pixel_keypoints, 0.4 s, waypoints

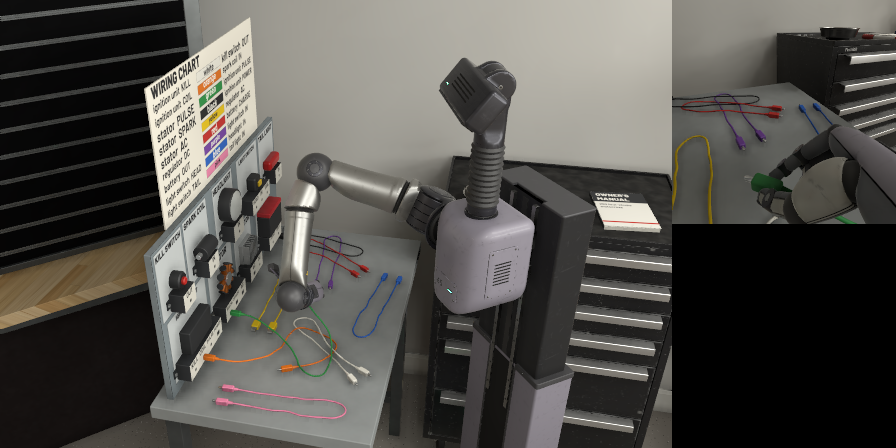R -89 180 1791, -38 29 88, 86 -26 45, 4, tips 13 27 104, 14 48 105, 5 38 53, -9 37 47. Base. Camera 1122, -1 -87 -49

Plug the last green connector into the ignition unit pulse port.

R461620455433645446437640447t502513496i502487495m500499500r500499501 B500500500
